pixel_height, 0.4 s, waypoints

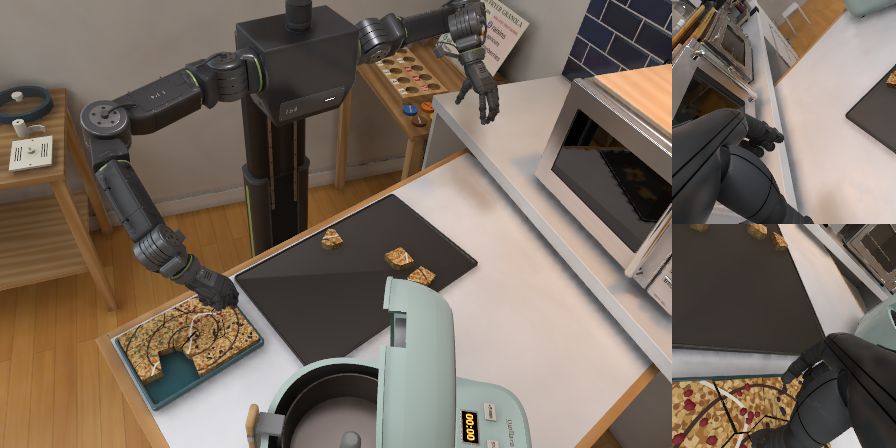R -208 921 664, 0 100 -2, 100 0 -9, 32, tips 13 9 104, 12 70 105, 6 37 61, -8 33 53, -18 33 48. L 374 694 1109, -1 100 0, -53 0 85, 81, tips 13 10 103, 18 -89 104, 3 -90 105, -11 -90 102, -24 -88 86. Base. Camera 991, 3 71 71, 100 -5 0

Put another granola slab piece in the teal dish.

R291287073485455498501t499501500i500500500m500500502r500500501l500500502 L471110297500500500500 B500500500
